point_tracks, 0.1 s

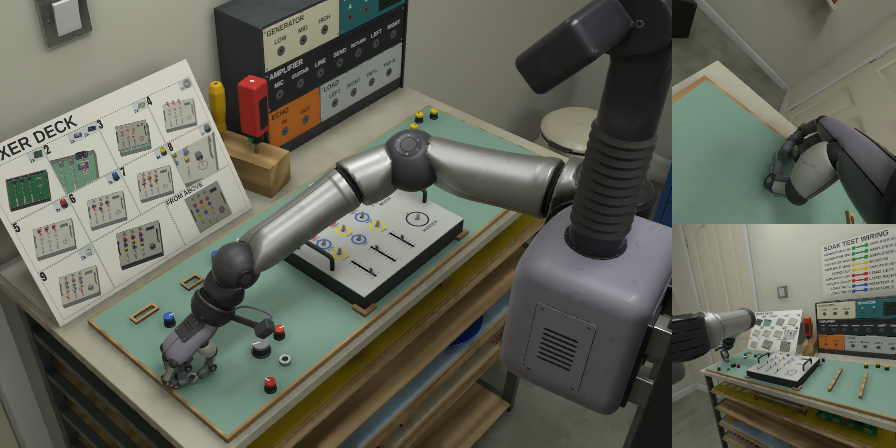R -216 235 1221, 0 77 64, -84 34 -41, 7, tips 14 25 90, 15 52 91, 5 36 59, -8 34 52. Base. Camera 970, 0 -77 -64
0: (181.1, 324.8, 1.144)
1: (198.9, 376.6, 1.226)
2: (182.5, 384.1, 1.215)
3: (0.014, 0.025, 0.090)
4: (0.015, 0.052, 0.091)
5: (0.005, 0.036, 0.059)
6: (-0.008, 0.034, 0.052)
base: (0.000, 0.000, 0.000)

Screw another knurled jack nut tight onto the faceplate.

0: (181.1, 324.9, 1.144)
1: (196.9, 377.6, 1.225)
2: (184.6, 383.3, 1.216)
3: (0.015, 0.030, 0.089)
4: (0.016, 0.047, 0.090)
5: (0.005, 0.036, 0.057)
6: (-0.008, 0.034, 0.050)
